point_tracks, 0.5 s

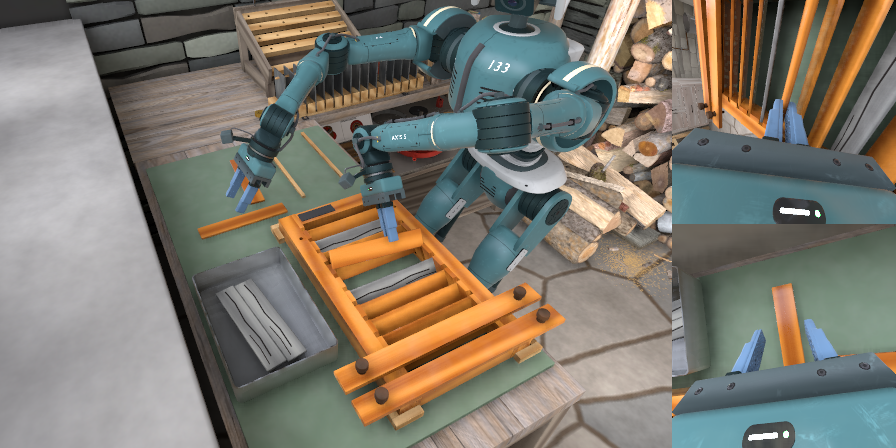R -232 -56 1073, -50 81 32, -49 -57 66, 56. L 117 25 981, 21 98 4, -35 4 93, 6. Base. Camera 1544, 0 -76 -66
0: (258.3, 154.9, 1.035)
1: (241.3, 207.7, 1.048)
2: (230.0, 190.5, 1.098)
10: (378.2, 179.7, 0.976)
11: (387.2, 235.0, 0.993)
12: (392.9, 234.9, 0.968)
base: (0.000, 0.000, 0.000)

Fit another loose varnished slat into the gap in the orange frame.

0: (258.2, 154.8, 1.035)
1: (241.3, 207.7, 1.048)
2: (230.0, 190.4, 1.098)
10: (375.1, 189.1, 0.972)
11: (389.1, 243.0, 0.991)
12: (393.5, 243.1, 0.972)
